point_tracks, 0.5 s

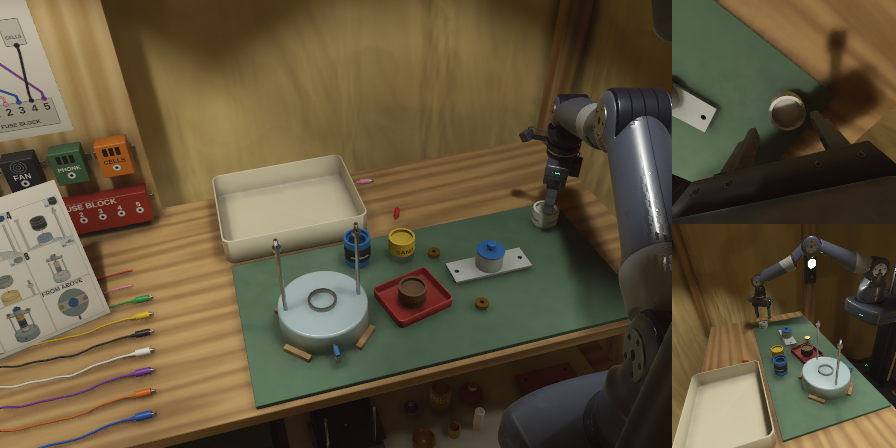R 491 -59 1395, 4 77 64, 40 -60 69, 75. Base. Camera 1761, -5 -77 -64
0: (560.5, 153.0, 1.318)
1: (547.0, 209.4, 1.362)
2: (553.6, 185.7, 1.428)
base: (0.000, 0.000, 0.000)

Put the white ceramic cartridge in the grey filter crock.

0: (560.9, 153.2, 1.321)
1: (547.5, 209.4, 1.365)
2: (554.2, 185.6, 1.431)
